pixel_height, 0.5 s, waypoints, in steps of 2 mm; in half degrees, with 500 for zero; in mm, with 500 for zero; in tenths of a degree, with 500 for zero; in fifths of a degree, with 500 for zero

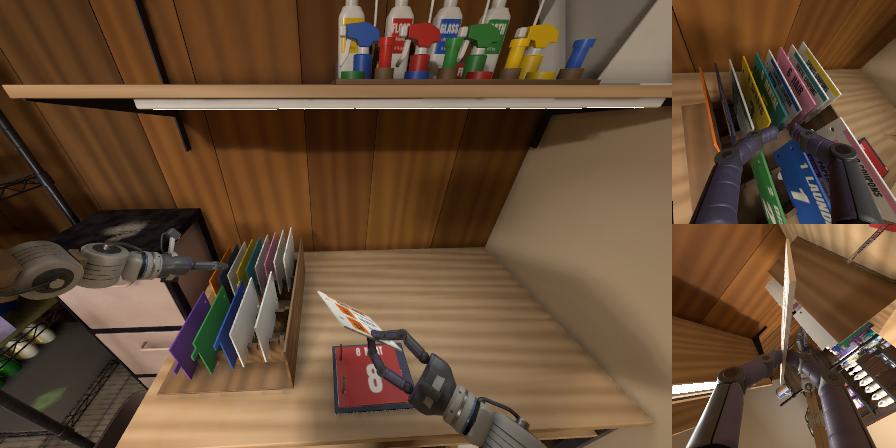R 80 439 259, -73 -2 69, -51 68 -53, 0, tips 0 -7 145, 0 6 146. L -323 431 462, 51 60 62, 86 -38 -34, 11, tips 0 14 146, 0 -14 146. Base. Head -2 32. Camera 1503, 0 53 85, 100 0 0

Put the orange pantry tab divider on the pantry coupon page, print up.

R378375480548525438500t500526483i500461471 L206265514484459547501t500500500i500500501 B500500500 E501500
